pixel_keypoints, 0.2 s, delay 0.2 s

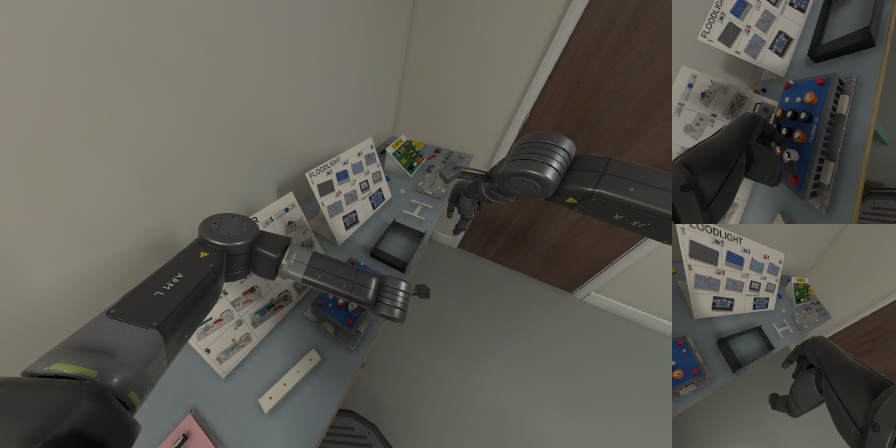R 276 -7 524, 0 74 67, 12 -67 74, 27, tips 15 17 124, 15 76 126, 7 43 74, -10 41 66, -21 39 60. L 45 219 605, -20 77 60, 27 64 -72, 8, tips 17 -30 124, 16 -61 125, 7 -45 63, -10 -43 56, -22 -42 51. Base. Head 4 42. Camera 651, 0 -74 -67

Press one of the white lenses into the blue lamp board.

R637427500619507495613484505t500500500m500500500r500500500l500500500 L528580510516626514514616504t503468486i506532484m500500501r500500501l500501501
